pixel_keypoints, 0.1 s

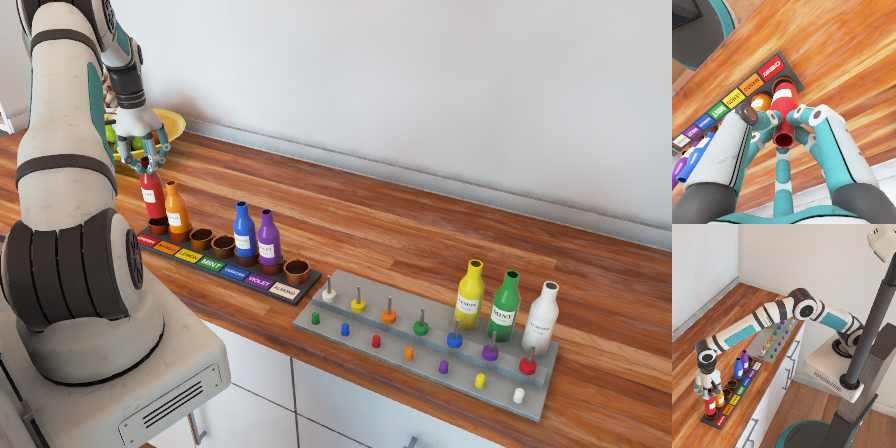R -435 -135 1235, 1 83 56, 47 -50 73, 19, tips 0 -17 145, 17 -4 145, 10 15 145, -11 13 145, -16 -6 146. Base. Camera 774, -1 -82 -57

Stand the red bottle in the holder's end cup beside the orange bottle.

R301343502308418507315411498t500514491i479504487m487482486r515485487l520506487 B500500500
